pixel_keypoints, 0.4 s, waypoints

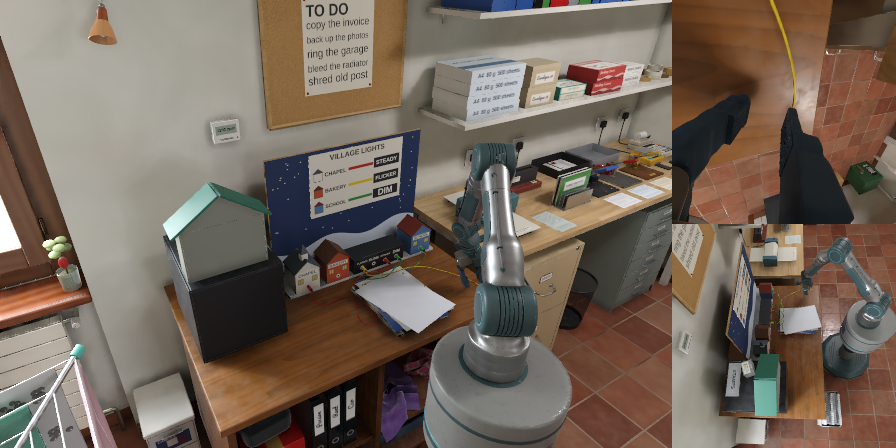R 533 206 1723, 33 79 52, 92 -39 0, 40. Base. Camera 1106, -1 -86 -50

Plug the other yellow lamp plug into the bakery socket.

R647549493643589496655577503 B500500500
